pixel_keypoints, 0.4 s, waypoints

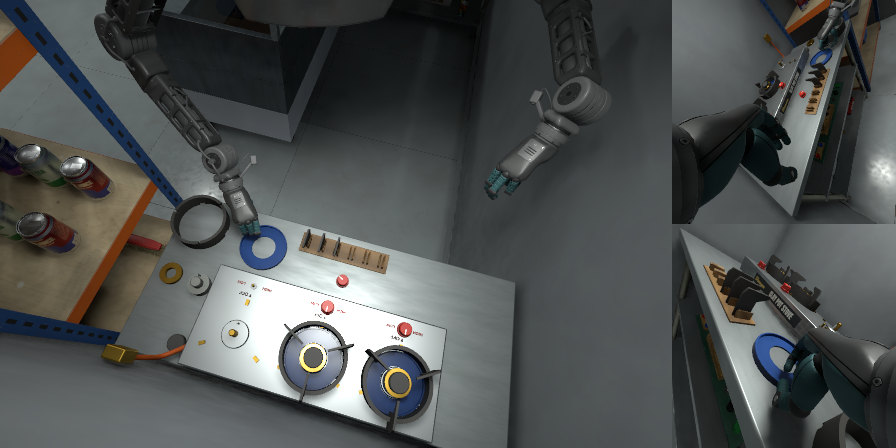R -237 14 974, 6 61 79, 41 71 -57, 6, tips 18 32 106, 18 62 108, 6 44 74, -10 40 66. L 388 -88 780, 7 53 85, 82 -51 25, 36, tips 15 -22 124, 24 -72 126, 7 -72 126, -10 -40 66. Base. Camera 917, 4 -41 -91

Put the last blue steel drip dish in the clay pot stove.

R410470517420506513421512518t500500500i500500500m500500500r500500501 L683388500670435499655450501t500501500i500500500m500500500r500500500 B500500500
